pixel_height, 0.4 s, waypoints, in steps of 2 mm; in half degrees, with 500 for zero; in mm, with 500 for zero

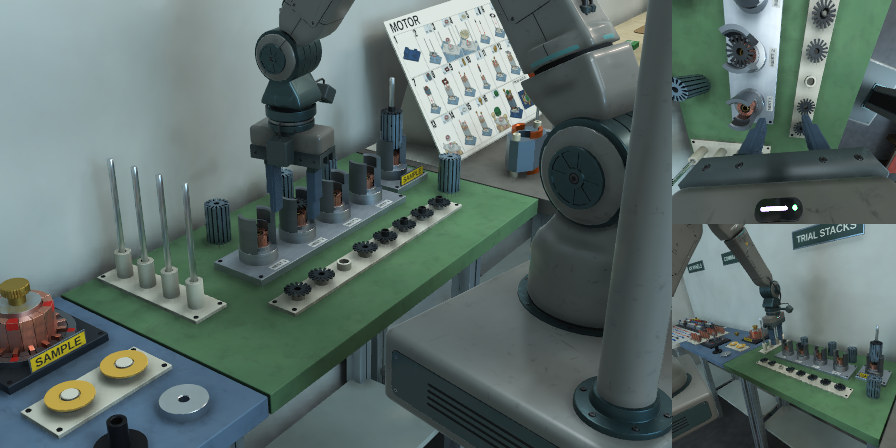R -67 512 1150, 0 100 1, 90 0 -44, 50. Camera 1407, -1 43 90, 100 1 0

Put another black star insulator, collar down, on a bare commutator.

R296259421500500500500
